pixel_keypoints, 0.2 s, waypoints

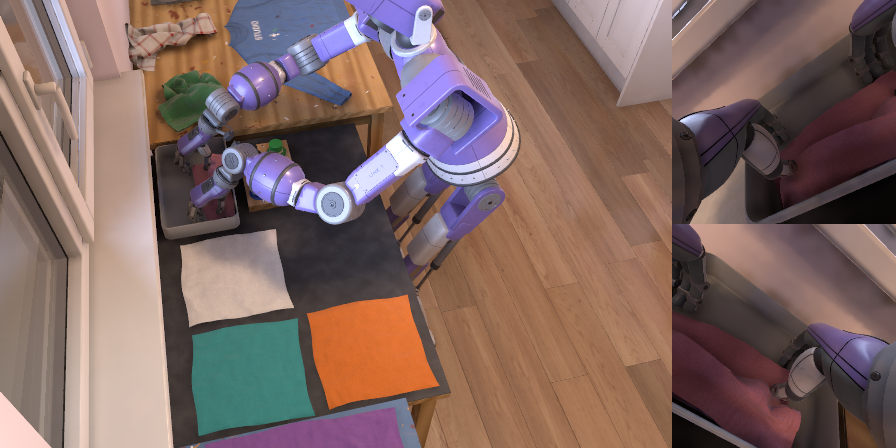R -392 -158 1907, 2 63 78, -96 22 -15, 32, tips 15 24 125, 21 70 125, 4 71 125, -13 71 122. L -338 -30 1804, 1 62 78, 97 -21 15, 32, tips 15 -23 124, 21 -71 125, 4 -70 125, -13 -71 122. Base. Camera 1392, -1 -63 -78

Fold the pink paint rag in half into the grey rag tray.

R354371501373413501351419501t500499500i500500500r500500500 L366437500384479500363485500t501502500i500500500m500500500r500500500 B500500499
